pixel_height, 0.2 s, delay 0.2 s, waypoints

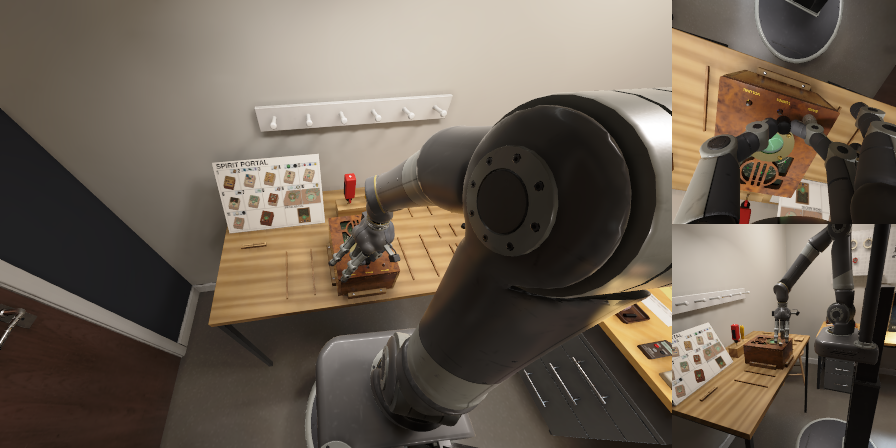R 99 636 385, -3 100 0, -92 -3 -40, 13, tips 0 -19 175, 30 95 176, 0 17 177, -30 107 171. Base. Head -5 50. Camera 823, 0 77 64, 100 0 0

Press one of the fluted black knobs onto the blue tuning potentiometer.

R369260175499500499487t500536480i500500500m500446461r500501500 B499500500 E500500
